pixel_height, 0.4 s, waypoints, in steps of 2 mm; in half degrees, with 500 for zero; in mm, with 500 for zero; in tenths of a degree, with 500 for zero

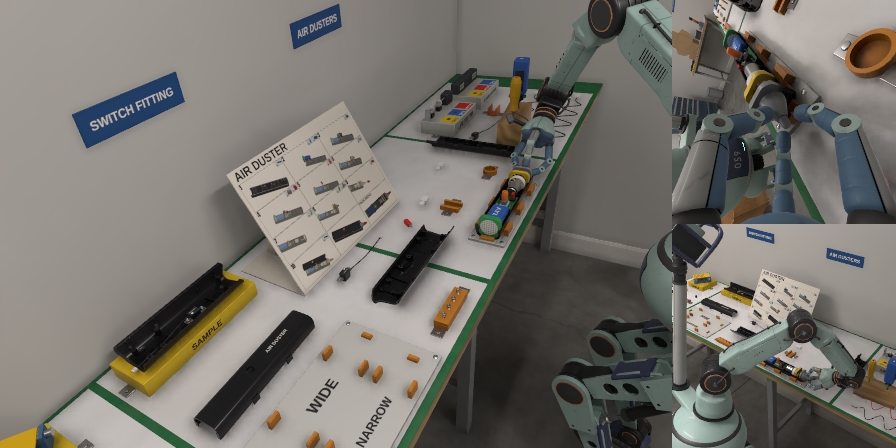R 436 659 1174, -48 51 -72, 25 86 45, 27, tips 0 -21 146, 19 10 147, -19 10 146. Base. Camera 1498, -7 55 83, 99 12 0

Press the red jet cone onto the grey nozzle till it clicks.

R528154436500500499499t500501500i499500500m500500500 B500500500
